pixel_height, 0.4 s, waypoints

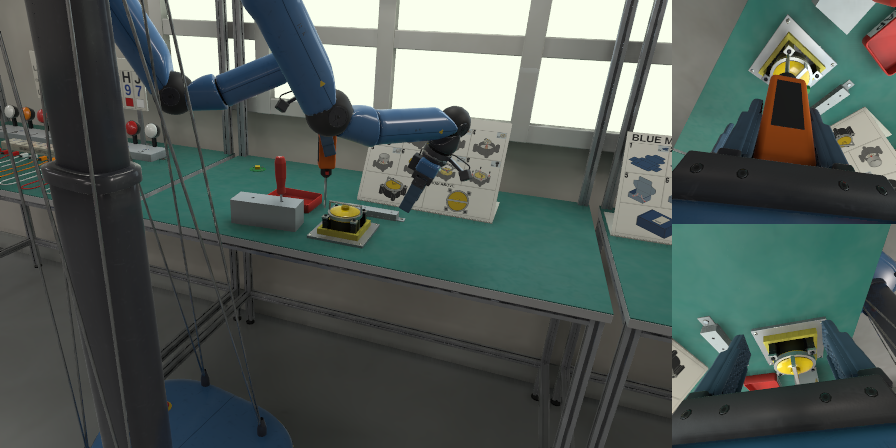R 202 445 1193, -36 93 13, -36 0 -93, 80. L -10 326 1233, 24 97 3, -14 1 99, 46. Base. Camera 567, 1 40 92, 100 -3 0

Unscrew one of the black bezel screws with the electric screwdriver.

R409199122 L327148238500500500490
